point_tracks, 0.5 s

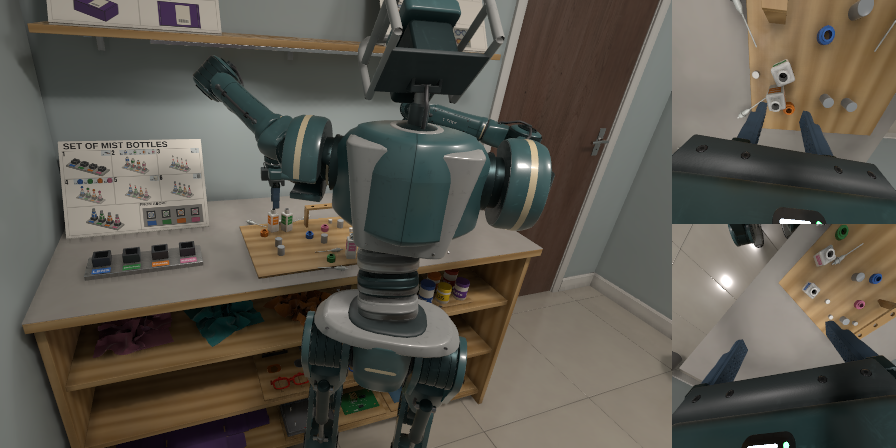R 197 -139 1229, -8 89 44, -98 -14 11, 110. L -198 -74 1331, -7 90 44, 23 44 -87, 47. Base. Camera 663, 8 -89 -44
0: (406.5, 137.6, 1.175)
1: (422.1, 179.6, 1.221)
2: (378.8, 174.1, 1.236)
10: (274.4, 165.1, 1.279)
11: (275.3, 204.5, 1.302)
12: (273.2, 196.4, 1.360)
base: (0.000, 0.000, 0.000)

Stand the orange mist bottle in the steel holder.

10: (272.7, 166.3, 1.294)
11: (277.1, 204.9, 1.322)
12: (268.1, 197.6, 1.371)
